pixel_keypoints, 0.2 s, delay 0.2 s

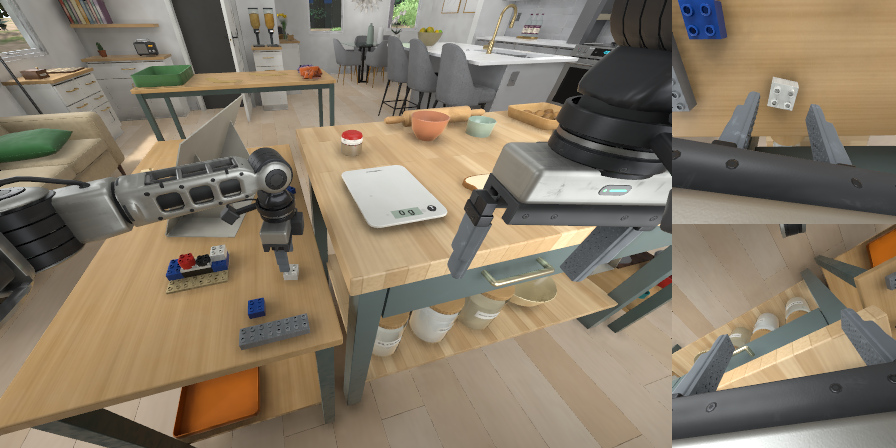R 187 43 248, 0 76 65, -100 -2 2, 110. L -109 71 531, 0 76 65, -1 -65 76, 48. Base. Camera 463, 0 -76 -65

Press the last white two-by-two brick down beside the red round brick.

R761396500 L443485506454532505449567505 B500500500
